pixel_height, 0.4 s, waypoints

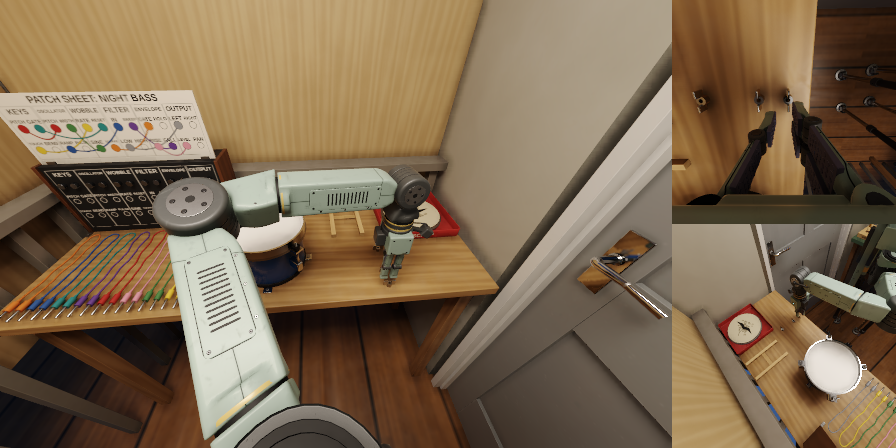R 137 465 389, 0 100 0, 7 0 -100, 20. Head -16 39. Camera 533, 0 63 78, 100 0 0

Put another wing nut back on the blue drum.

R391272056500499499500 E501500
